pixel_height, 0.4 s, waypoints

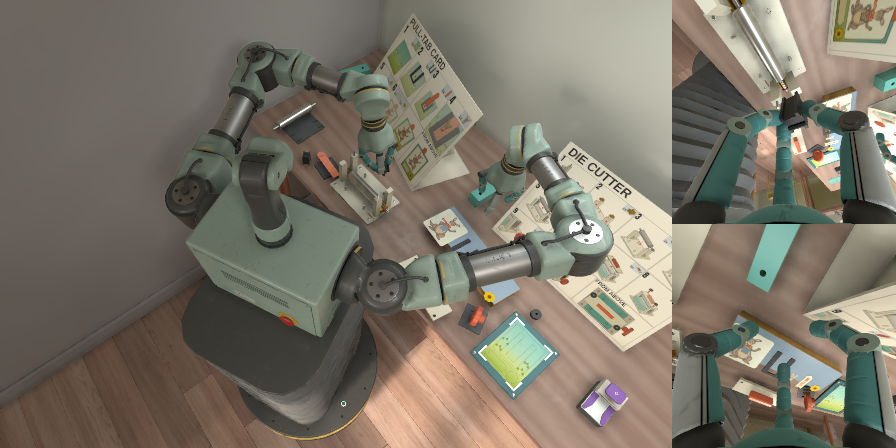R 417 980 622, 0 100 0, 54 0 -84, 66, tips 0 -41 146, 36 21 147, -35 20 147. L 103 916 685, 14 98 -12, 77 -3 64, 15, tips 0 31 149, 7 -4 146, -6 -4 146. Base. Camera 1110, -1 87 49, 100 1 0

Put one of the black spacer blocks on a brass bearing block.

R492198130500500500501t500500500i500500500m500501500 L388181173501481497485t500496499i497502498m502502499 B500500500
